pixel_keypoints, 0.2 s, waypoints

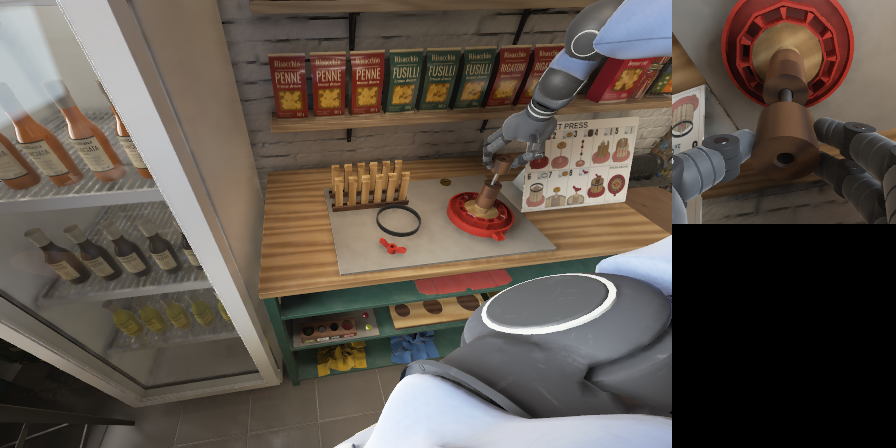R 492 -184 790, 10 42 90, -97 -17 19, 43, tips 0 -33 176, 15 32 178, -15 32 178. Base. Camera 639, 0 -73 -68

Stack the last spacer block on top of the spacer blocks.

R679386544668427540651424537t500510497i500491498m500493498 B500500499
